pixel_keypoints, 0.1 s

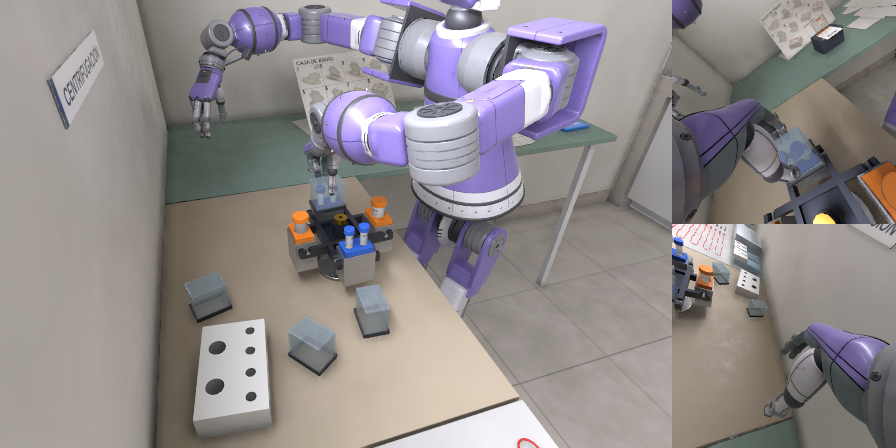R -315 -255 1091, 0 82 57, -27 54 -79, 81, tips 15 -1 125, 24 95 126, 6 95 125, -10 40 66. L -22 -96 987, 3 83 56, 33 52 -79, 43, tips 16 -15 124, 23 -73 125, 6 -73 125, -10 -43 56. Base. Camera 657, 0 -83 -56

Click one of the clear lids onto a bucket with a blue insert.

R370282499t500500500i500500500m500500500r500500500 L488358494493439499486425488t501472494i499513497m499514496r500500500 B500500500
